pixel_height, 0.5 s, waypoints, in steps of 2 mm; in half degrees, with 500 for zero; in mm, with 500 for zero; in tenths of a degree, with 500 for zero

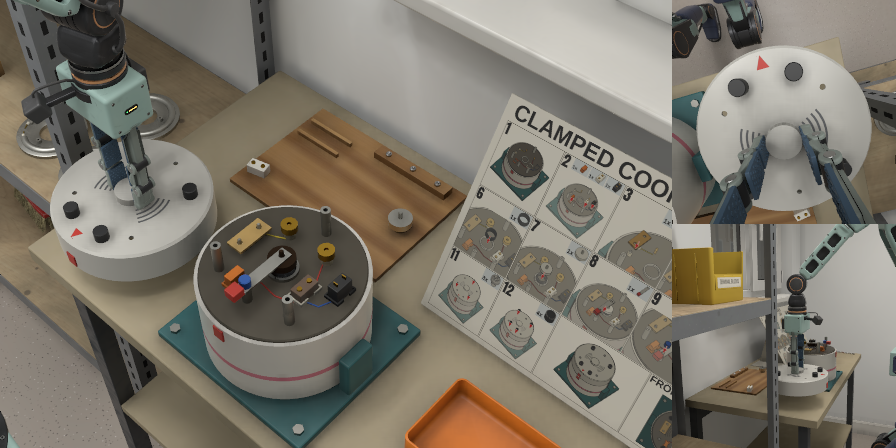R -282 903 863, 0 100 -1, -73 0 68, 40. Base. Camera 1754, -1 75 66, 100 2 0

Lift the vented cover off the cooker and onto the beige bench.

R135210397500500500490 B500500500
